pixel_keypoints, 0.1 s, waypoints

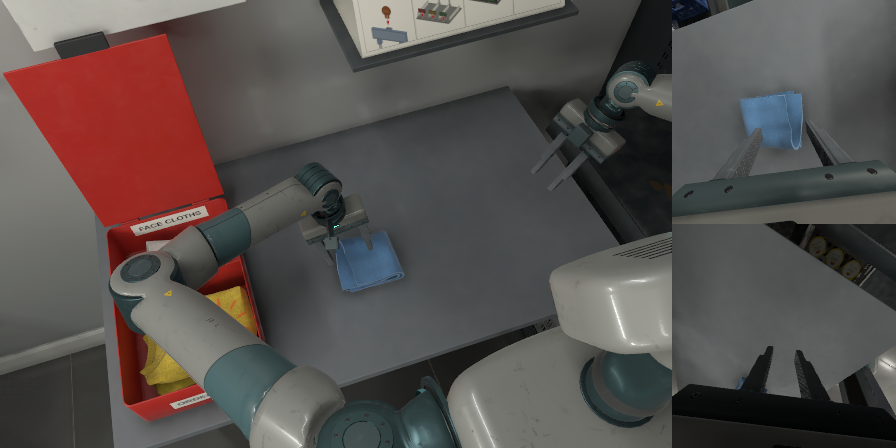R 454 -103 1211, -32 58 75, 61 73 -31, 40. L 28 59 1222, 24 48 84, -93 36 6, 80. Base. Camera 1126, -6 -55 -83

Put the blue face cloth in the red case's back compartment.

R743371499697413500717443500 L501508514494558514535532513 B500500500
